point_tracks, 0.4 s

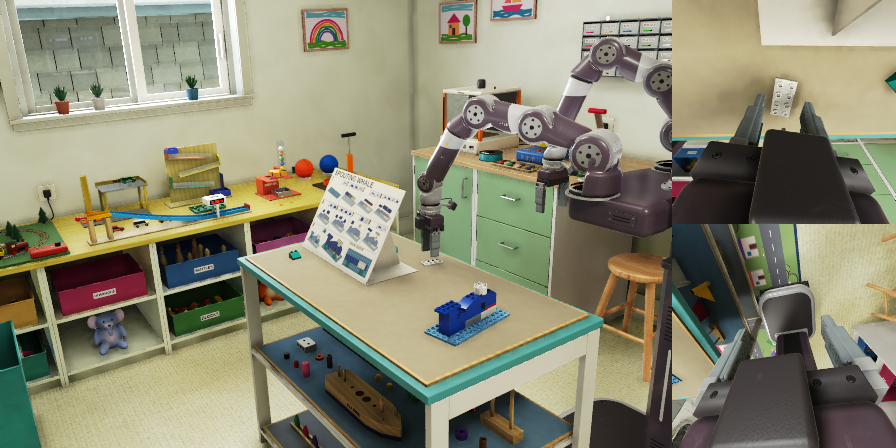R 687 -59 1910, 5 95 31, 85 -20 49, 94. L 298 82 1892, 5 95 30, -33 -27 91, 49. Base. Camera 731, -5 -95 -31
0: (552.5, 167.8, 1.873)
1: (538.1, 208.0, 1.882)
2: (562.0, 201.2, 1.937)
10: (429.1, 212.6, 1.856)
11: (424.2, 245.7, 1.923)
12: (434.4, 252.4, 1.861)
base: (0.000, 0.000, 0.000)

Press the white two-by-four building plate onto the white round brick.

0: (552.5, 167.8, 1.872)
1: (538.0, 208.0, 1.881)
2: (562.0, 201.3, 1.937)
10: (428.8, 215.3, 1.865)
11: (424.0, 247.9, 1.933)
12: (434.0, 254.8, 1.871)
